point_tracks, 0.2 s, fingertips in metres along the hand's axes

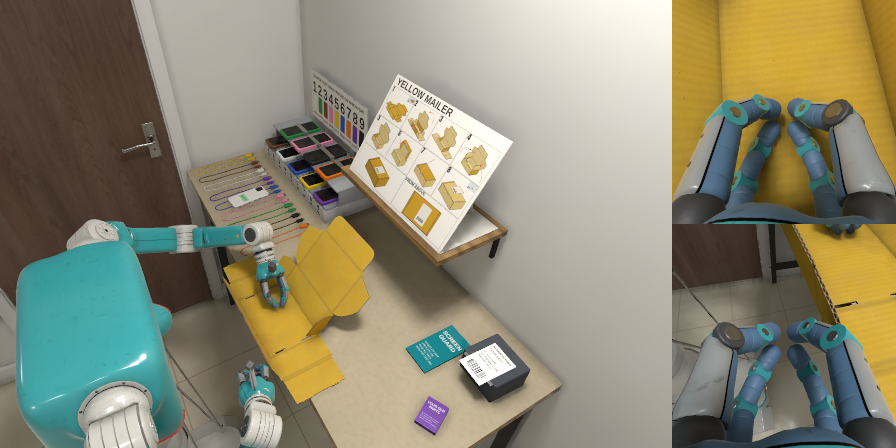R -203 374 1107, -24 -21 95, 78 54 31, 13, tips 0 -13 123, 13 0 123, 0 13 123, -13 0 123. L -169 232 1310, 29 96 -4, -46 10 -88, 14, tips 0 13 124, 12 0 123, 0 -14 124, -13 0 124. Base. Camera 1900, 0 -76 -65
0: (256.9, 402.1, 0.993)
1: (247.7, 370.8, 1.102)
2: (258.9, 376.6, 1.112)
3 thumb: (0.000, -0.013, 0.123)
4 index: (0.013, 0.000, 0.123)
5 middle: (0.000, 0.013, 0.123)
6 ring: (-0.013, 0.000, 0.123)
10: (266.0, 262.7, 1.315)
11: (274.3, 303.3, 1.296)
12: (280.8, 300.4, 1.325)
13 thumb: (0.000, 0.013, 0.124)
14 index: (0.012, 0.000, 0.123)
15 middle: (0.000, -0.014, 0.124)
16 ring: (-0.013, 0.000, 0.124)
base: (0.000, 0.000, 0.000)

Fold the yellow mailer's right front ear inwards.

0: (257.8, 402.0, 0.994)
1: (248.4, 371.1, 1.102)
2: (259.6, 377.0, 1.113)
3 thumb: (0.000, -0.014, 0.123)
4 index: (0.014, 0.000, 0.123)
5 middle: (0.000, 0.014, 0.123)
10: (266.3, 265.5, 1.322)
11: (273.2, 306.6, 1.298)
12: (281.9, 302.5, 1.338)
13 thumb: (0.000, 0.014, 0.123)
14 index: (0.013, 0.000, 0.123)
15 middle: (0.000, -0.026, 0.128)
16 ring: (-0.031, 0.000, 0.129)
